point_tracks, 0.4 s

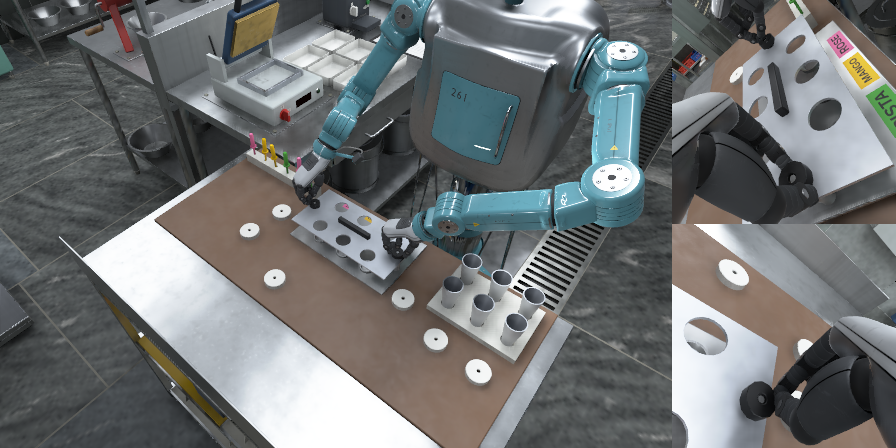R -70 -63 1240, 1 68 74, -84 40 -36, 0, tips 13 51 116, 17 53 123, 7 45 63. L 148 68 1110, 2 68 73, 89 32 -32, 10, tips 21 -29 124, 15 -64 125, 7 -45 63. Base. Camera 1798, -2 -68 -73
0: (306.6, 165.0, 1.152)
1: (312.1, 198.0, 1.243)
2: (305.6, 200.8, 1.236)
3: (0.013, 0.051, 0.116)
4: (0.017, 0.053, 0.123)
5: (0.007, 0.045, 0.063)
10: (400.7, 217.0, 1.022)
11: (402.3, 253.6, 1.105)
12: (390.5, 249.2, 1.115)
13: (0.021, -0.029, 0.124)
14: (0.015, -0.064, 0.125)
15: (0.007, -0.045, 0.063)
base: (0.000, 0.000, 0.000)

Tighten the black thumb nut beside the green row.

0: (310.9, 165.5, 1.148)
1: (317.0, 199.1, 1.238)
2: (309.9, 200.8, 1.234)
3: (0.019, 0.066, 0.108)
4: (0.024, 0.022, 0.105)
10: (400.9, 217.0, 1.022)
11: (400.4, 252.9, 1.106)
12: (392.7, 250.0, 1.113)
13: (0.009, -0.066, 0.106)
14: (0.022, -0.028, 0.106)
